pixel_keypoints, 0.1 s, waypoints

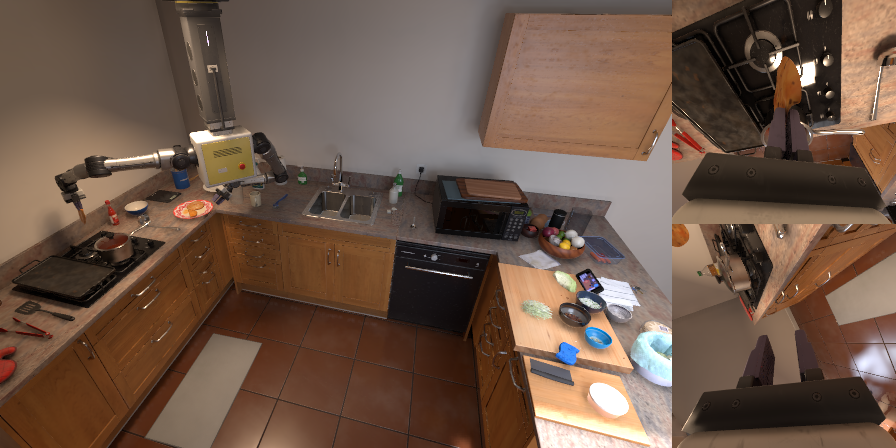R -796 -151 2245, -62 76 -19, 39 52 76, 29. L -1473 -97 1937, 0 84 54, 67 -40 62, 3. Base. Camera 1280, 1 -84 -54

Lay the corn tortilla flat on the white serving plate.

R392445500 L235445500245472498243474502 B494495399
